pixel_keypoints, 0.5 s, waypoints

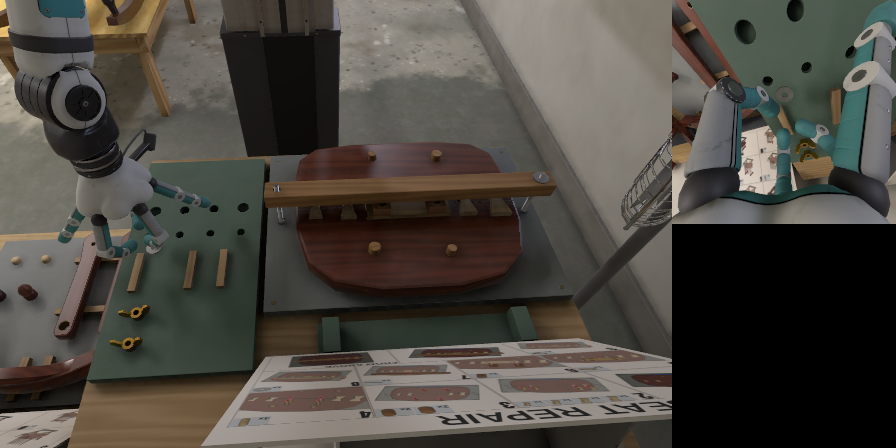R -308 22 664, 2 68 73, 36 68 -64, 27, tips 0 -21 131, 107 -34 135, 13 18 131, -13 17 131, -110 -36 132. Base. Camera 1435, 1 -61 -79

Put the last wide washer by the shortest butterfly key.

R282441512303506511322531526t500497502i506498494m501502501r500502501l497499497 B500500500
